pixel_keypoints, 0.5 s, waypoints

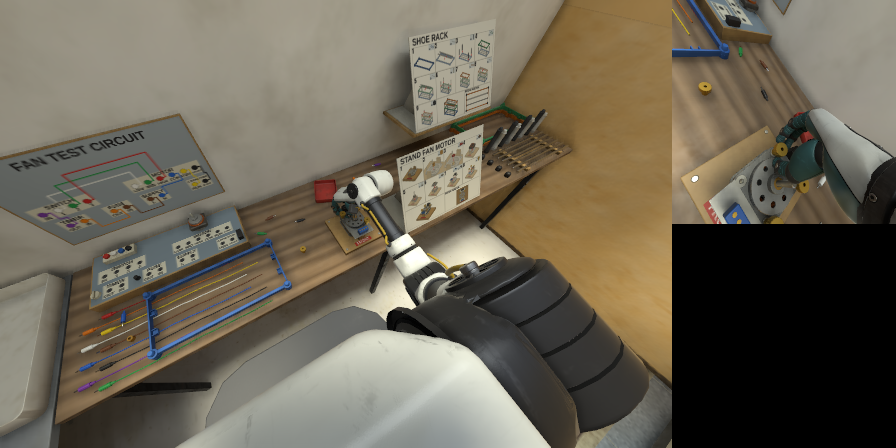R 28 -39 836, 1 58 81, -83 -45 34, 21, tips 14 29 124, 24 66 126, 6 65 125, -10 41 58, -21 40 52. Base. Head -29 55. Camera 1553, 0 -57 -82

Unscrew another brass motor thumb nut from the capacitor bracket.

R507449500510489493502476507t500499500i500500500m500501500r500499505l500498505 B500500500
